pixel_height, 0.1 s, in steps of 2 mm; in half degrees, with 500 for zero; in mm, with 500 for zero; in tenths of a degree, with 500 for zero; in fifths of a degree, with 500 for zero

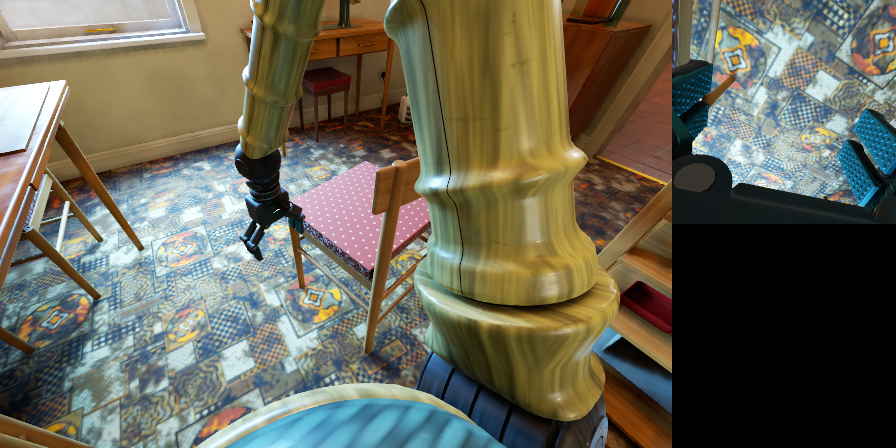R -147 508 482, 1 100 1, -71 1 -70, 112. Base. Head -40 43. Camera 1087, 0 68 73, 100 0 0

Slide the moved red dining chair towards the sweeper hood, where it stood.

R274238294498500503500 B500500500
